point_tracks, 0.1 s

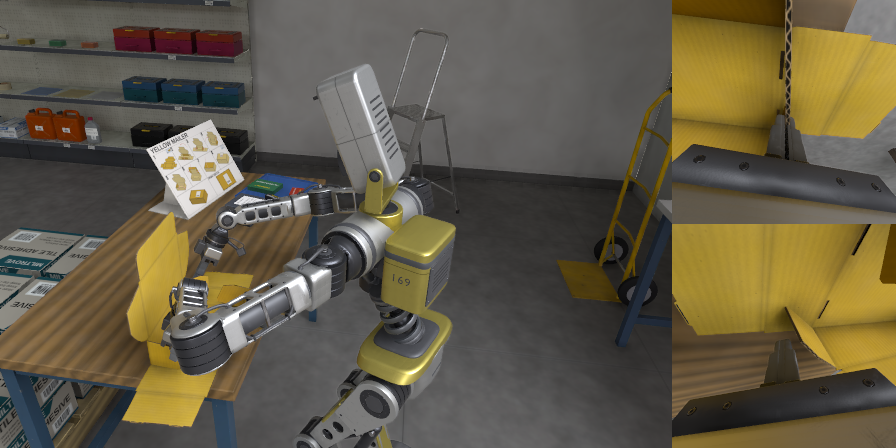R -421 163 1514, -47 87 15, 30 31 -90, 0. L -391 318 1222, -34 79 51, -21 46 -86, 2. Base. Camera 1723, 3 -88 -48
0: (213.1, 242.6, 1.497)
1: (195.7, 275.6, 1.523)
2: (196.1, 278.3, 1.505)
10: (183.7, 319.3, 1.162)
11: (172.4, 356.6, 1.213)
12: (176.8, 350.5, 1.232)
base: (0.000, 0.000, 0.000)

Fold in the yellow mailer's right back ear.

0: (218.2, 246.8, 1.468)
1: (201.2, 279.4, 1.502)
2: (201.3, 282.6, 1.483)
10: (182.1, 322.4, 1.166)
11: (173.0, 359.6, 1.219)
12: (177.0, 354.0, 1.236)
